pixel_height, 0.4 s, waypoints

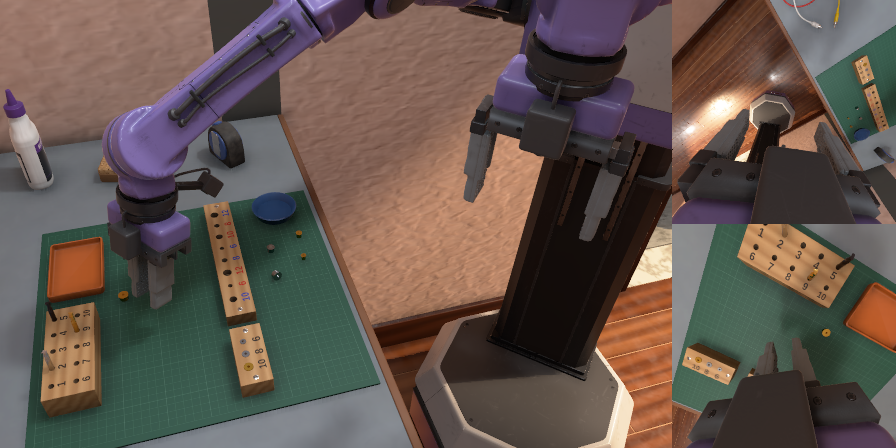R -229 610 550, -11 98 -16, -81 1 59, 24. L 179 357 432, 0 100 0, -88 0 48, 94. Camera 675, 1 67 75, 100 -1 0

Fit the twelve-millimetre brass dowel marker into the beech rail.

R113280046500517500500 L530201318500500500500
